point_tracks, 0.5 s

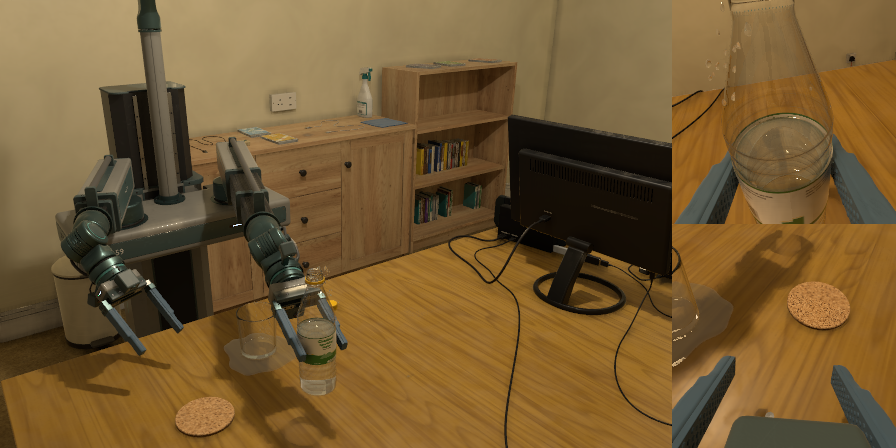R -332 211 1107, 65 74 -16, -54 30 -79, 80. L -24 198 952, 42 64 -65, -90 17 -41, 62. Camera 671, -1 -93 -36
0: (119.8, 287.2, 1.127)
1: (177.8, 324.0, 1.147)
2: (136.4, 348.1, 1.068)
10: (292.6, 292.9, 1.030)
11: (296.7, 352.6, 0.936)
12: (342.7, 339.6, 0.969)

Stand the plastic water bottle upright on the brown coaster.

0: (91.0, 292.8, 1.106)
1: (143.1, 338.1, 1.100)
2: (89.3, 358.7, 1.038)
10: (225.0, 294.8, 1.025)
11: (219.1, 355.1, 0.930)
12: (266.8, 343.8, 0.958)
